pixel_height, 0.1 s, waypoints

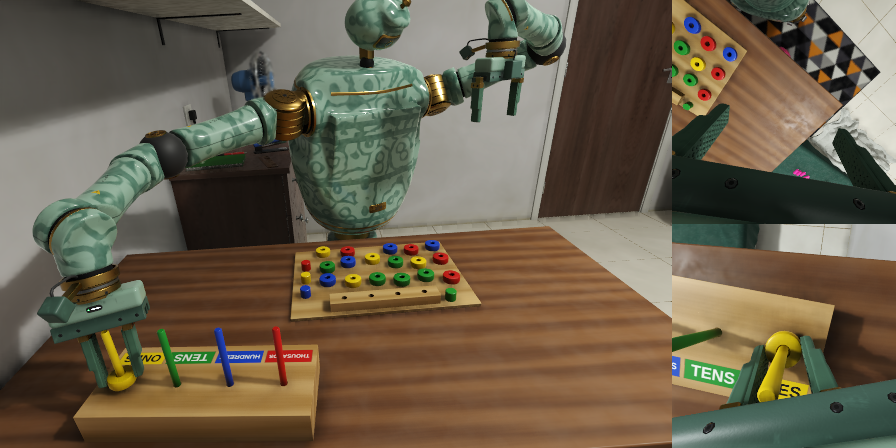R -333 403 403, 12 97 -23, -93 3 -37, 35. L 362 151 904, 1 100 0, 87 0 49, 110. Camera 477, -2 42 91, 100 5 0

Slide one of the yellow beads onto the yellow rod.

R119370076500500501511 L494112326500498500500
